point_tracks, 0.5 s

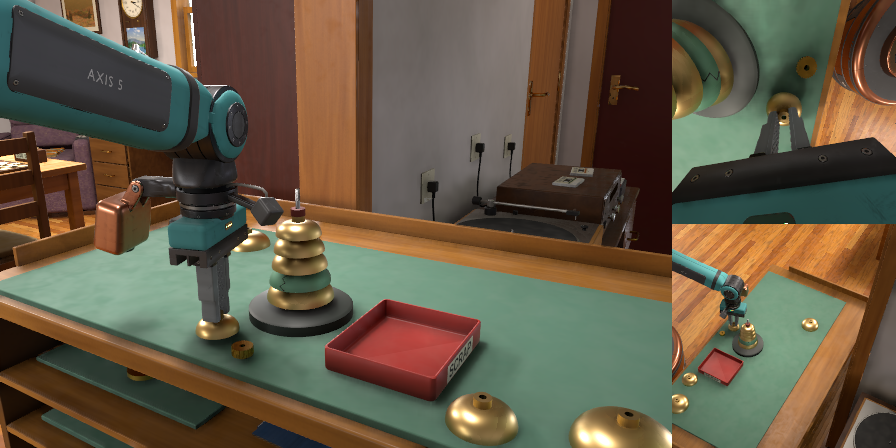R -147 102 696, 1 96 28, -26 27 -93, 15. Camera 341, -1 -96 -28
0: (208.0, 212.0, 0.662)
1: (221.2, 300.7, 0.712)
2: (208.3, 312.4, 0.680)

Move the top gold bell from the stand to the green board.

0: (208.5, 219.8, 0.665)
1: (219.0, 310.0, 0.708)
2: (211.7, 316.9, 0.689)
